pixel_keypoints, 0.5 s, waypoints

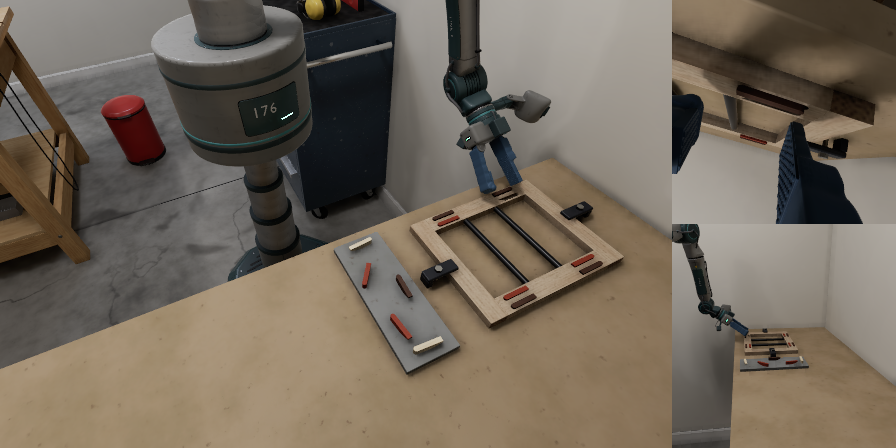R 400 -100 853, 41 91 -7, 88 -37 30, 60. Base. Camera 628, -5 -68 -73

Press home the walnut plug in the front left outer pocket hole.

R648369509658449507683432509 B500500500
